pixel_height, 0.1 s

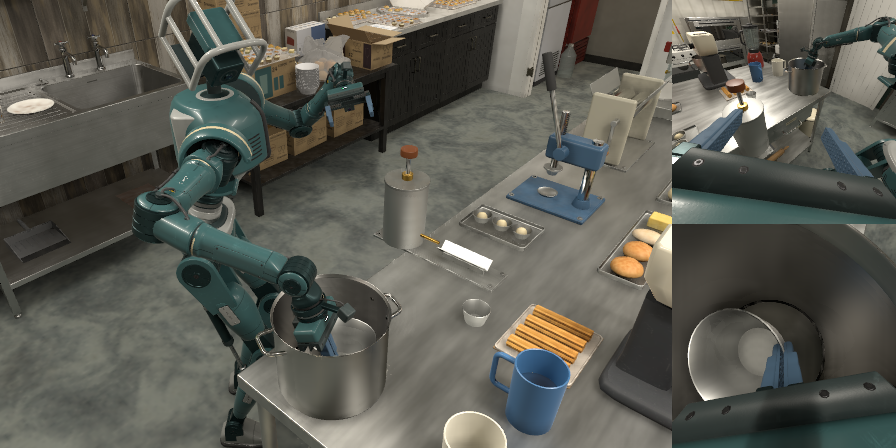R -13 823 770, 31 95 -11, -31 -1 -95, 3. L 40 599 1514, 13 32 -94, -97 23 -6, 110. Camera 925, 0 54 84, 100 1 0

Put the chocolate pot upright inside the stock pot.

R332364088500500500498 L350116326
